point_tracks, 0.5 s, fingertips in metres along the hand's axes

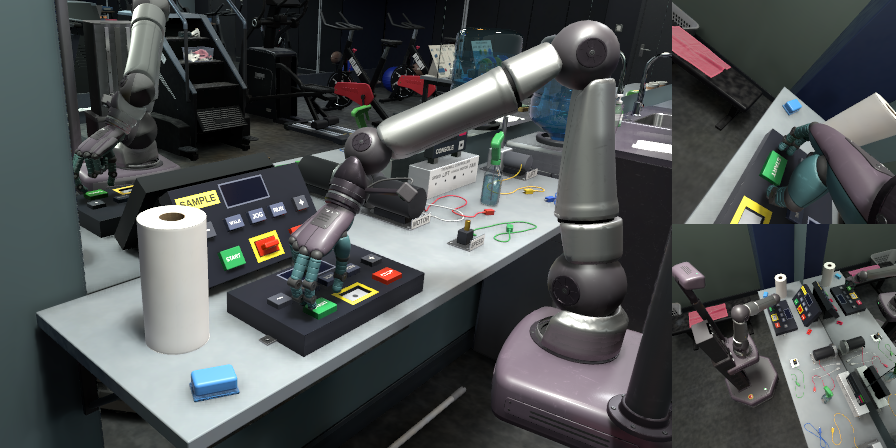R -21 108 944, -4 93 37, -66 25 -71, 53, tips 15 13 124, 24 80 125, 6 81 126, -10 42 60, -21 39 55. Base. Camera 514, 5 -93 -36
0: (324.4, 220.6, 0.900)
1: (336.8, 283.7, 0.970)
2: (305.6, 299.0, 0.918)
3 thumb: (0.015, 0.013, 0.124)
4 index: (0.024, 0.080, 0.125)
5 middle: (0.006, 0.081, 0.126)
6 ring: (-0.010, 0.042, 0.060)
7 little: (-0.021, 0.039, 0.055)
base: (0.000, 0.000, 0.000)

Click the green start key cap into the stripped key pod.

0: (333.5, 225.2, 0.921)
1: (348.1, 284.0, 0.995)
2: (318.1, 301.4, 0.944)
3 thumb: (0.015, 0.012, 0.124)
4 index: (0.024, 0.081, 0.125)
6 ring: (-0.010, 0.040, 0.065)
7 little: (-0.022, 0.039, 0.058)
